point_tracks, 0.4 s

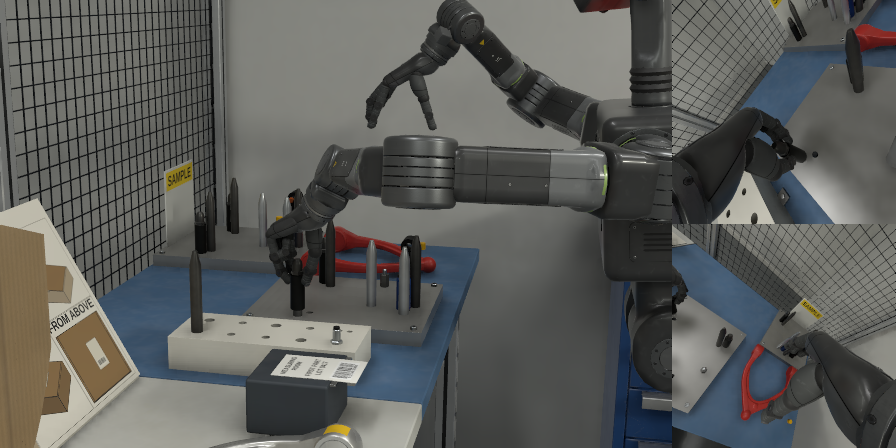R 126 -194 1899, 0 97 23, -97 -6 22, 96, tips 15 -12 123, 21 106 124, 4 106 125, -13 107 122, -28 104 102. L -65 88 1669, -1 97 25, 79 16 -60, 16, tips 15 -30 124, 23 -61 125, 6 -61 126, -10 -42 56, -22 -42 51. Base. Camera 562, 0 -97 -23
0: (401.9, 58.9, 1.872)
1: (430.7, 123.1, 1.887)
2: (371.1, 121.1, 1.912)
3: (0.015, -0.012, 0.123)
4: (0.021, 0.106, 0.124)
5: (0.004, 0.106, 0.125)
6: (-0.013, 0.107, 0.122)
7: (-0.028, 0.104, 0.102)
10: (296.9, 205.7, 1.639)
11: (304.9, 277.0, 1.658)
12: (288.5, 272.9, 1.679)
13: (0.015, -0.030, 0.124)
14: (0.023, -0.061, 0.125)
15: (0.006, -0.061, 0.126)
16: (-0.010, -0.042, 0.056)
17: (-0.022, -0.042, 0.051)
base: (0.000, 0.000, 0.000)

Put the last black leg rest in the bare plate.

10: (297.1, 212.4, 1.641)
11: (301.7, 282.7, 1.665)
12: (291.9, 280.1, 1.678)
13: (0.017, -0.051, 0.117)
14: (0.022, -0.051, 0.122)
15: (0.006, -0.051, 0.121)
16: (-0.011, -0.042, 0.056)
